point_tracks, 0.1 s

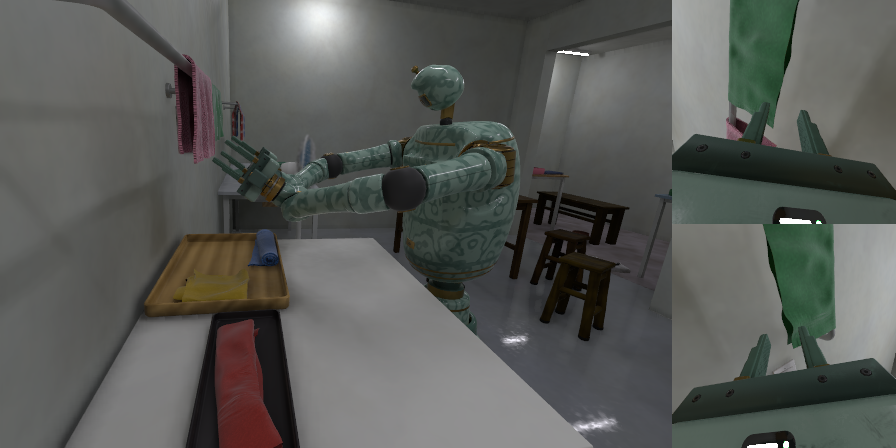R -294 -213 986, -75 -53 -40, 61 -79 -9, 40. L -263 -167 833, -78 -56 -27, -60 80 7, 40. Base. Camera 386, 6 -96 -26
0: (265.0, 171.6, 1.035)
1: (223.1, 155.0, 0.989)
2: (235.7, 137.5, 0.983)
10: (265.8, 182.3, 0.866)
11: (215.8, 162.4, 0.835)
12: (230.5, 141.7, 0.831)
base: (0.000, 0.000, 0.000)

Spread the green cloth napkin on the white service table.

0: (263.9, 167.1, 1.028)
1: (221.7, 150.1, 0.982)
2: (234.4, 132.5, 0.977)
10: (263.9, 176.7, 0.863)
11: (213.7, 156.5, 0.833)
12: (228.4, 135.7, 0.828)
